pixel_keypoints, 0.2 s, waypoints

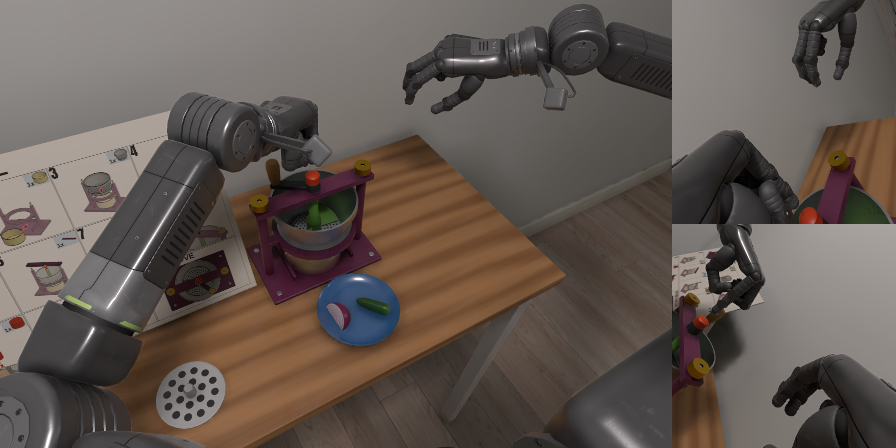R 143 -199 724, -45 37 81, -88 -35 -32, 35, tips 15 22 125, 24 71 126, 6 71 125, -10 40 66, -22 39 59. L -39 -98 663, 18 42 89, -34 87 -35, 0, tips 21 -44 80, 18 -46 124, 7 -44 75, -10 -40 66, -22 -39 60. Base. Camera 666, 2 -67 -75

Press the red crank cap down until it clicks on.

R640239501602326502572302499t500500500i500500500m500500500r500500500l500500500 L452334517t500500500i499499501m500500500r500500500l500500500
